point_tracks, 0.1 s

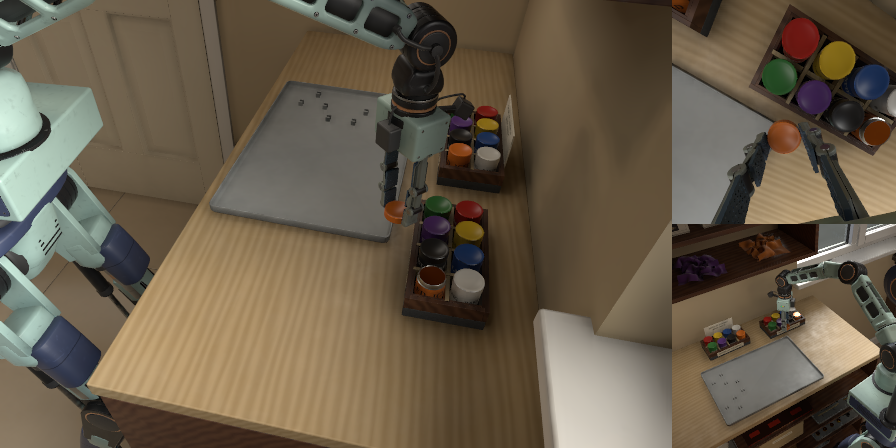R 104 -33 828, -2 72 69, 54 59 -60, 45. Base. Camera 637, 3 -73 -69
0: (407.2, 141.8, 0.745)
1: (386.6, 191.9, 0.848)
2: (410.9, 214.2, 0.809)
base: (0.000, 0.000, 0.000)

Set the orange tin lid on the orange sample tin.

0: (424.2, 157.0, 0.701)
1: (402.3, 209.9, 0.800)
2: (425.0, 230.7, 0.766)
